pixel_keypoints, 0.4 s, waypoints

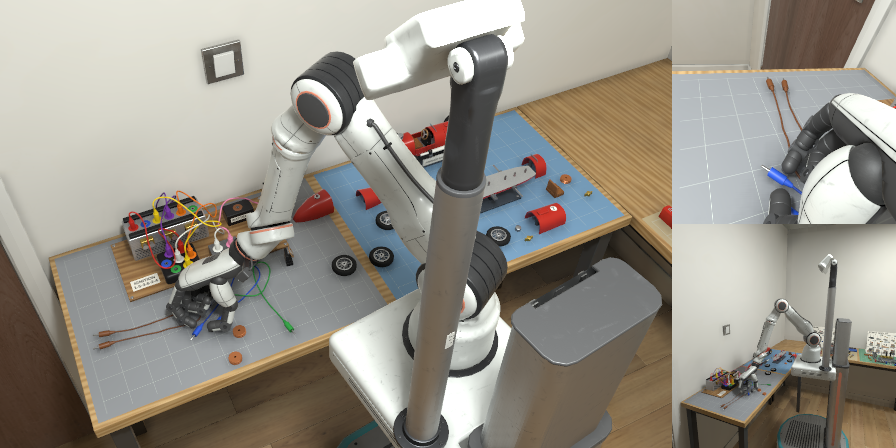R -283 223 1533, -8 90 42, -98 -15 15, 9, tips 25 45 154, 25 89 157, 9 62 105, -14 57 94, -30 55 85. Base. Camera 1269, -1 -69 -73

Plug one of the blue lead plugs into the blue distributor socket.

R370573503377648502362644503t500500500i500500500m500500500r500500500l500500500 B500500500
